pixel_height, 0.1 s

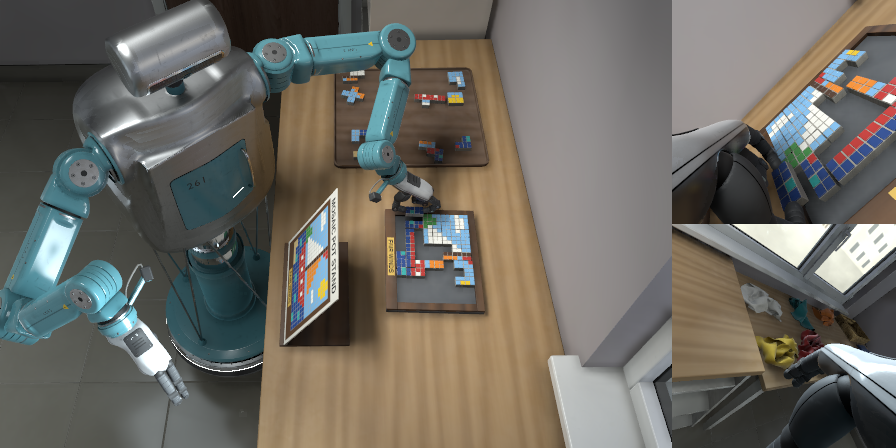R -332 1069 427, 0 100 0, 65 0 -76, 96, tips 15 -12 123, 21 106 124, 4 106 125. L 181 1262 929, 0 100 0, -100 0 5, 26, tips 17 -18 107, 17 -73 108, 6 -44 63. Base. Camera 1299, -1 82 58, 100 2 0

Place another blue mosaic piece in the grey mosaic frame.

R163371230 L413212036500500500485t500491498i501510497m500500500 B500500500
